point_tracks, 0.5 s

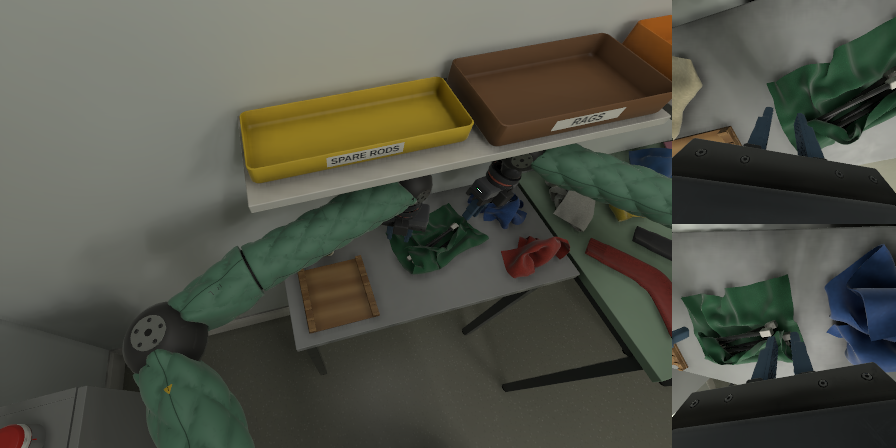R 351 -28 817, -19 61 77, 85 -30 44, 19. L 158 29 798, 6 52 85, 97 16 -17, 31. Base. Camera 748, -3 -52 -85
0: (497.4, 179.1, 0.725)
1: (465.4, 214.3, 0.809)
2: (475.4, 210.1, 0.826)
10: (403.0, 207.6, 0.696)
11: (407.5, 236.0, 0.793)
12: (387.3, 232.6, 0.802)
base: (0.000, 0.000, 0.000)

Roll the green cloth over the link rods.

0: (498.2, 179.5, 0.725)
1: (466.5, 214.8, 0.809)
2: (475.7, 210.9, 0.825)
10: (406.3, 208.6, 0.693)
11: (409.0, 240.4, 0.786)
12: (390.9, 231.0, 0.803)
